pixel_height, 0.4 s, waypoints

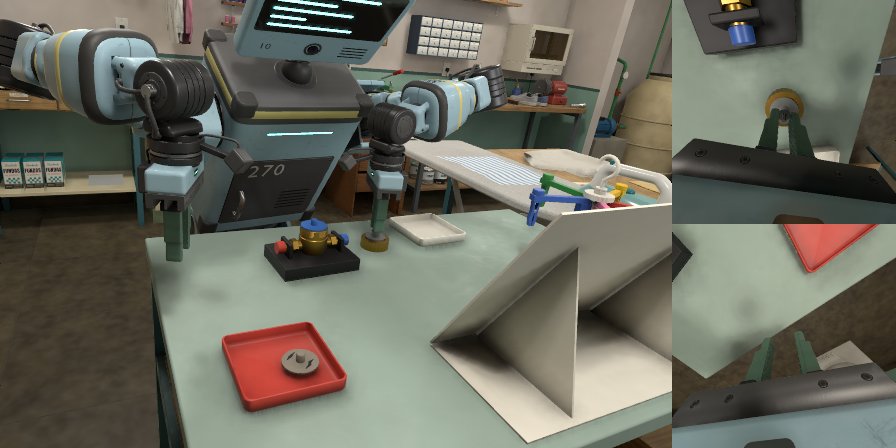R -188 292 595, -1 100 0, 5 0 -100, 30. L 121 359 915, 0 100 1, -14 -1 99, 15. Base. Camera 411, 4 37 93, 100 -10 0

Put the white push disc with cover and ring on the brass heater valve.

L377219060500500500485 B500500500
